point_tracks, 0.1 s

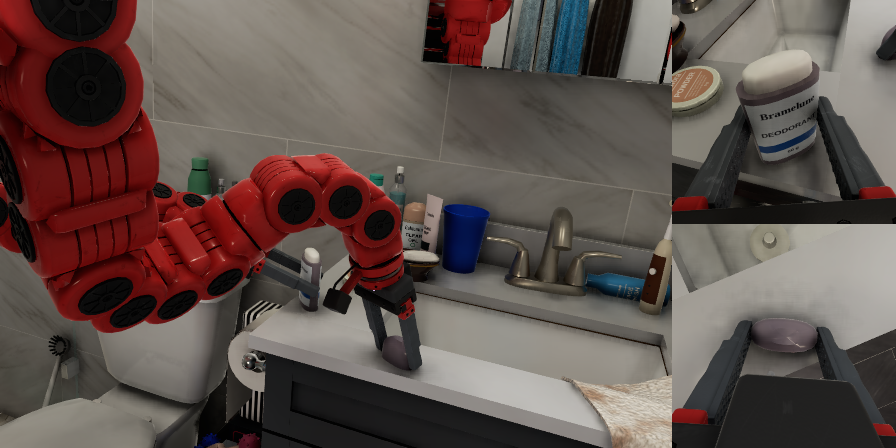R 88 179 854, 22 83 51, 65 27 -71, 54. L -38 98 1006, 89 45 6, -7 28 -96, 53. Camera 1314, 8 -95 -29
0: (381.5, 283.3, 0.792)
1: (378.4, 338.4, 0.880)
2: (416.1, 360.3, 0.827)
10: (247.8, 249.6, 0.998)
11: (310.0, 289.9, 0.971)
12: (314.7, 273.6, 1.041)

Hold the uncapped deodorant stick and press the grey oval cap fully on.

0: (377.2, 268.2, 0.796)
1: (376.9, 325.9, 0.880)
2: (409.3, 344.2, 0.834)
10: (247.9, 249.7, 0.998)
11: (310.3, 288.9, 0.976)
12: (314.4, 274.8, 1.036)
